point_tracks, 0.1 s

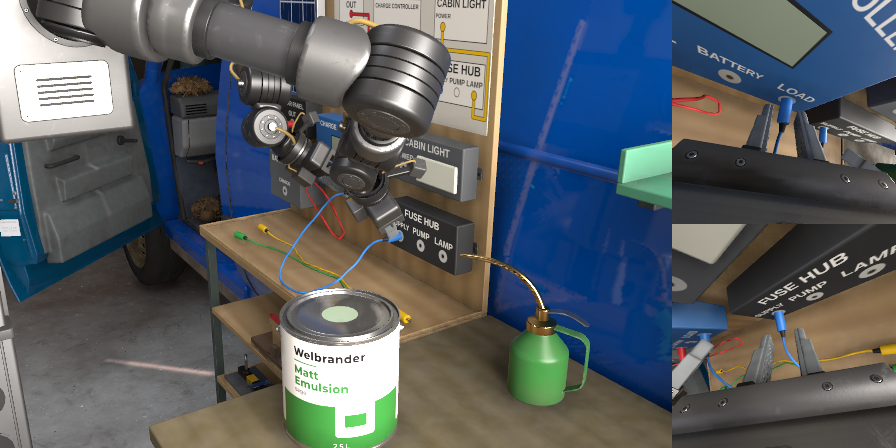R 89 1 1252, 27 46 84, 46 71 -54, 27. L 25 -67 1382, 76 53 39, 50 -7 -87, 27. Base. Camera 1387, -1 -95 -33
0: (369.6, 189.3, 1.151)
1: (378.8, 214.0, 1.265)
2: (391.9, 232.9, 1.239)
10: (300.3, 154.0, 1.335)
11: (354.1, 187.2, 1.361)
12: (341.7, 190.0, 1.402)
base: (0.000, 0.000, 0.000)

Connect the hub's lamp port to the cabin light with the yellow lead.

0: (366.1, 188.8, 1.148)
1: (377.9, 215.1, 1.259)
2: (389.6, 232.9, 1.234)
10: (295.4, 150.4, 1.330)
11: (349.7, 184.0, 1.355)
12: (336.1, 187.2, 1.399)
